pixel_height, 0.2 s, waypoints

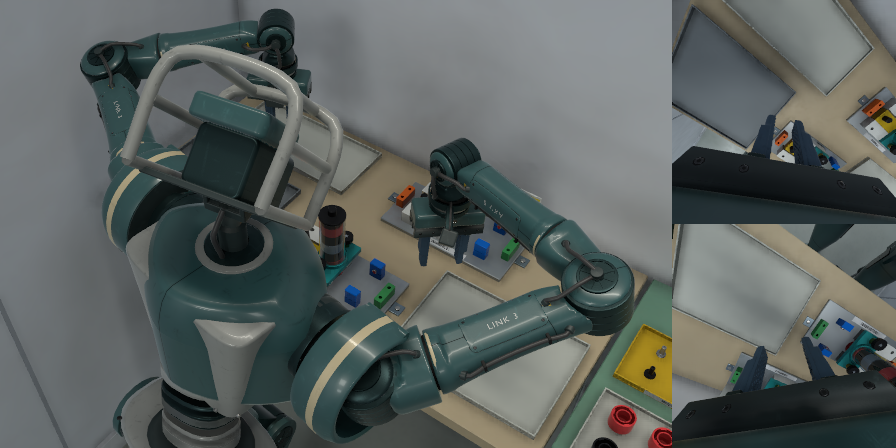R 185 1028 908, 0 100 -1, -99 0 -11, 49. L -94 1004 1216, 0 100 1, 99 0 -17, 25. Base. Camera 1192, 1 72 69, 100 -1 0

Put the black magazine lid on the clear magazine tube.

done
